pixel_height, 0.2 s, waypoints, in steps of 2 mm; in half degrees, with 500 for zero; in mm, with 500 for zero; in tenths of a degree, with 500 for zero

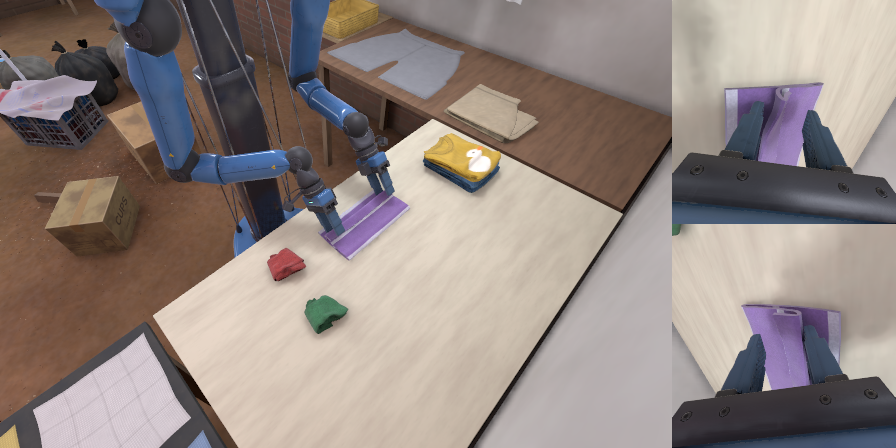R -20 778 598, 41 80 -43, -56 59 58, 45. L 139 778 751, 41 80 -43, 55 -60 -58, 45. Base. Camera 1566, -1 78 62, 100 2 0

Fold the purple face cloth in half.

R337228393524500524502 L383193393525500523503
